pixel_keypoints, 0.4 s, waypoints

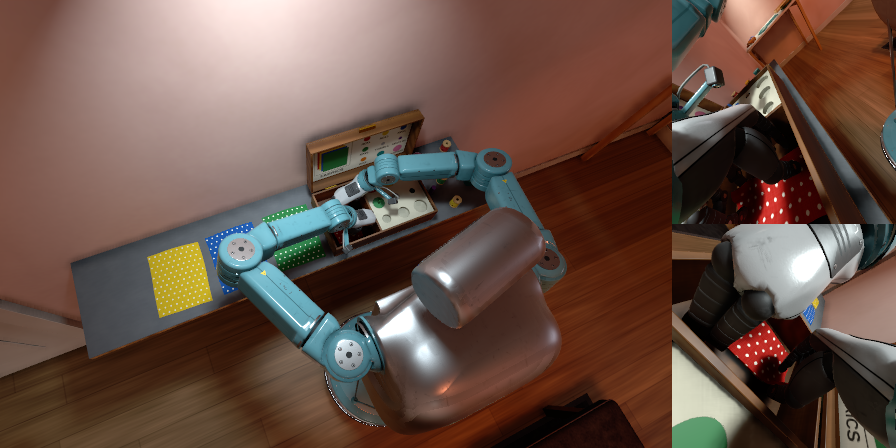R 18 -68 1234, -18 17 97, -91 35 -23, 14, tips 15 27 124, 16 67 125, 6 43 72. L 74 20 1201, -9 38 92, -86 43 -26, 14, tips 15 -27 124, 15 -67 126, 6 -44 74. Base. Camera 1136, 9 -38 -92

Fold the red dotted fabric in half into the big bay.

R512453498510463499499470498t500495500i499505500m500500502 L529485498517513497528503499t500506500i500494499m500500500
